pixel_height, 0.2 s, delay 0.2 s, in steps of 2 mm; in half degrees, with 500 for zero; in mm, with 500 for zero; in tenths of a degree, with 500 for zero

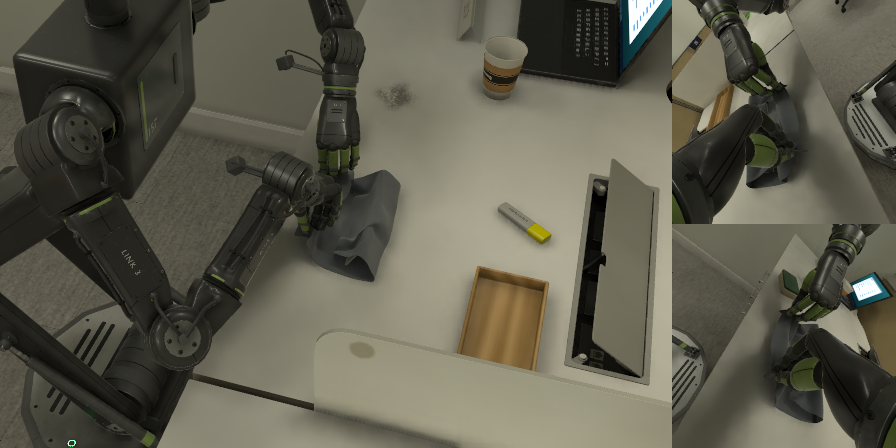R 15 1214 1248, 4 100 1, 38 -2 92, 0, tips 13 38 126, 22 49 125, 4 50 127, -12 47 122, -28 49 110. L 50 1216 1392, 3 100 -2, 6 2 100, 0, tips 13 -37 126, 21 -49 125, 4 -48 126, -12 -47 122, -28 -49 110. Base. Camera 2020, 4 70 72, 100 -5 0

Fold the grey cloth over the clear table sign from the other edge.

R336210422502500509500t503516495i499493498m500495498r500500500l500500500 L355157421502500508500t503483495i499505498m500505498r500500500l500500500 B500500500
